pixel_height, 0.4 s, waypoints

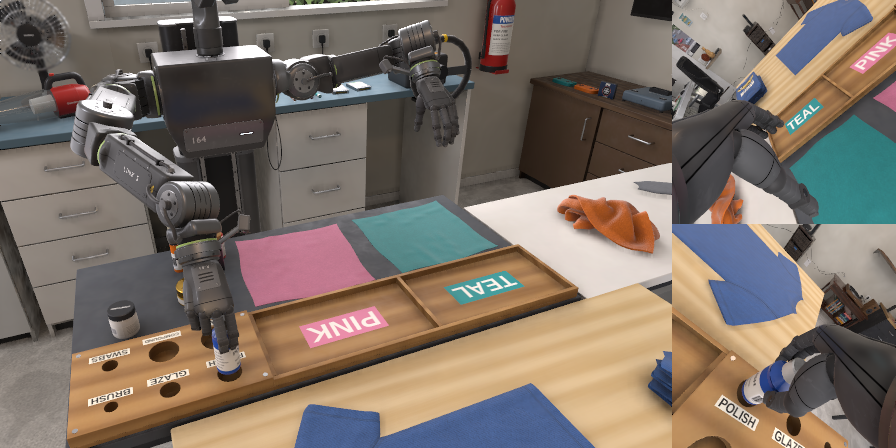R -171 515 579, 0 100 0, 38 0 -93, 29, tips 13 18 104, 20 60 105, 5 60 105, -9 35 47, -18 35 43. L 195 372 1046, 0 100 0, -37 0 93, 81, tips 13 10 103, 18 -89 104, 3 -90 105, -11 -90 102, -24 -88 86. Base. Camera 618, 0 49 87, 100 1 0

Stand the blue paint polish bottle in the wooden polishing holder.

R223338097499500500486t501517496i499492498m500491497r500500500l501499501 L427133247500500500500 B500500500
